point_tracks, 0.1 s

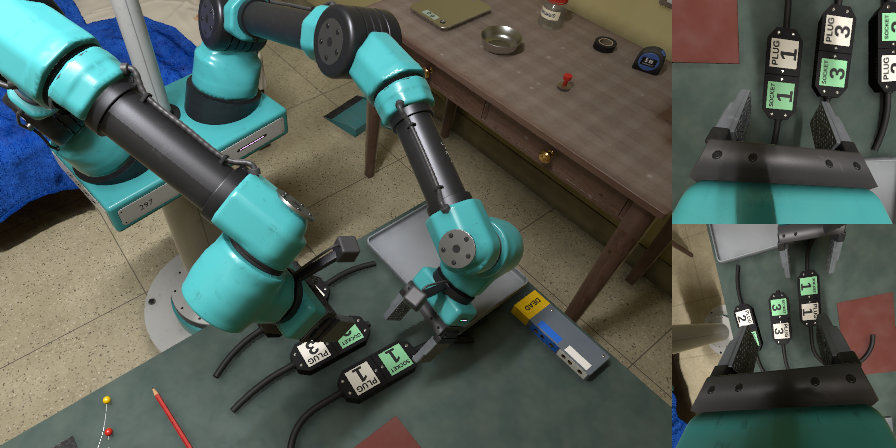R -18 111 709, 49 25 83, 55 65 -52, 73. L 117 173 822, -54 75 39, -46 -65 60, 74. Camera 1621, 0 -64 -77
0: (269.5, 292.0, 0.609)
1: (304.2, 280.6, 0.733)
2: (341.3, 330.4, 0.684)
10: (457.2, 279.4, 0.775)
11: (393.4, 310.3, 0.851)
12: (426.1, 356.9, 0.794)

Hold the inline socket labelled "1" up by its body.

0: (273.5, 294.3, 0.608)
1: (306.8, 280.8, 0.733)
2: (346.1, 329.3, 0.685)
10: (456.5, 284.3, 0.777)
11: (391.0, 314.5, 0.849)
12: (425.9, 361.3, 0.797)
